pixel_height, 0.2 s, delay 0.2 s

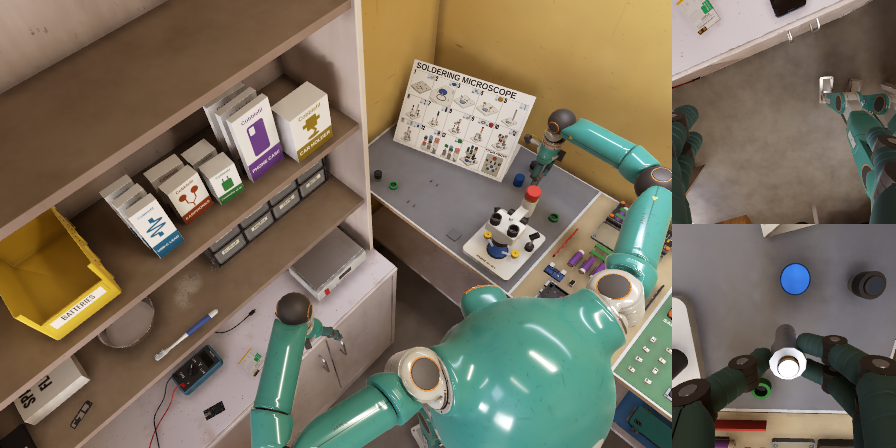R 536 1243 959, -1 100 0, 67 0 74, 18, tips 0 -17 145, 12 18 146, -12 19 146. L -168 1146 387, 0 100 0, 94 0 33, 126, tips 0 75 145, 12 -74 147, -12 -74 147. Base. Camera 1350, -8 84 54, 100 9 0

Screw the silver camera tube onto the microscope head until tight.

R516170166500446500485t500519491i500484494m500484494 L309346204
